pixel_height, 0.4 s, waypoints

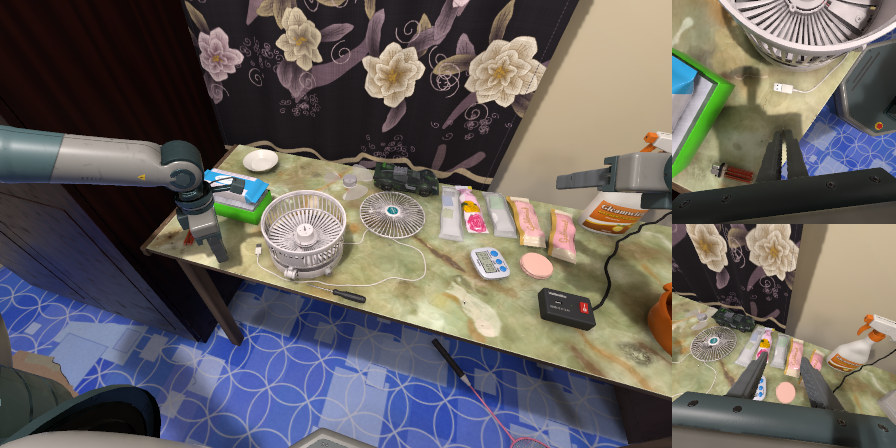R 432 357 413, 3 71 71, 100 0 -5, 60. L -272 600 438, 0 100 0, 40 -1 -92, 8. Base. Head 17 48. Camera 615, 0 75 66, 100 0 0

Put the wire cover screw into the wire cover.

R584182258500500500500 L221254011500500500501 B500500500
